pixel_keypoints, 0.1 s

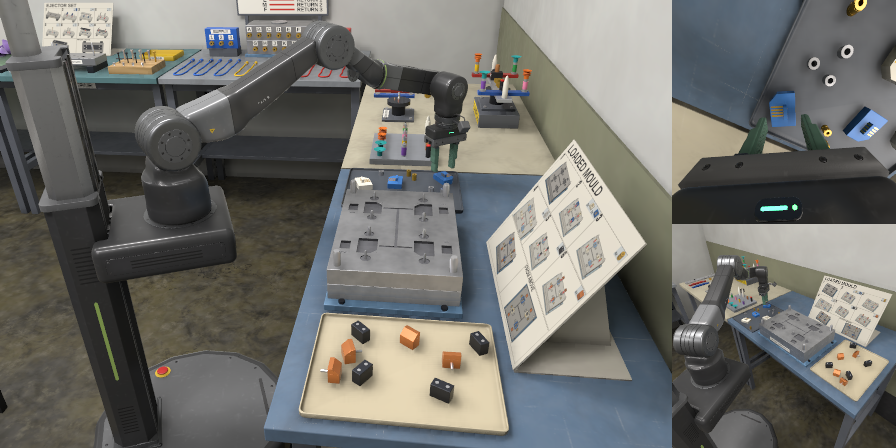R 307 -167 1592, 2 87 49, -90 22 -37, 48. Base. Camera 687, -2 -87 -49

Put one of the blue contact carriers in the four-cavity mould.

R609353502615410502595416502 B500500500
